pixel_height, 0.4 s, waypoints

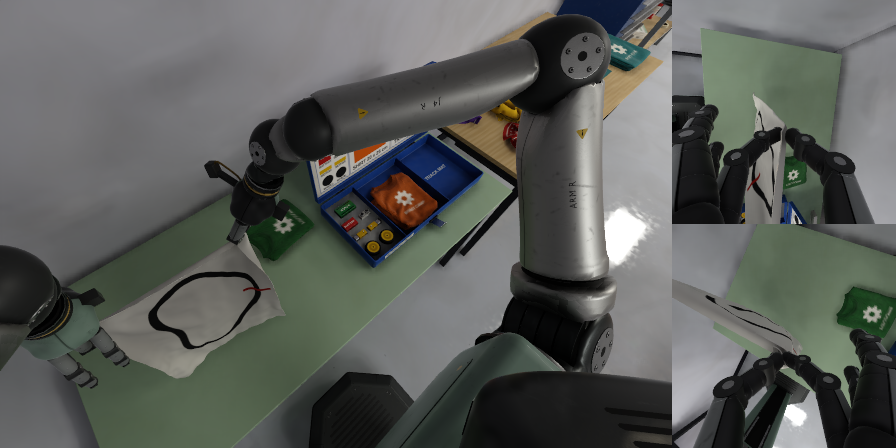R -172 520 296, -42 91 -8, 28 21 94, 0, tips 0 -9 145, 23 78 145, 0 3 148, -23 77 145. L -392 513 108, -34 94 8, -61 -28 74, 0, tips 0 10 146, 23 -78 145, 0 -7 148, -23 -77 145. Base. Camera 1053, 2 85 52, 100 -3 0

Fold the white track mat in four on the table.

R222223532508505505500t500516492i500500500m500473484r500500500 L063317538504501505500t500481491i500500500m500529483r500500500
